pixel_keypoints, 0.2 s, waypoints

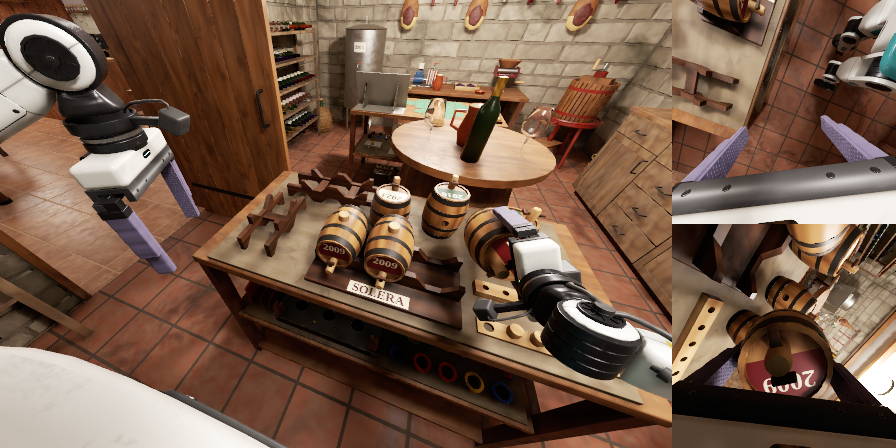R 359 35 472, 33 -34 88, -33 -91 -23, 123. L -280 20 401, 0 74 67, 18 66 -73, 128. Base. Head 20 42. Camera 555, 0 -74 -67

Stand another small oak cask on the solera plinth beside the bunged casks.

R664581564665559524635492543 L305427499 B500500500
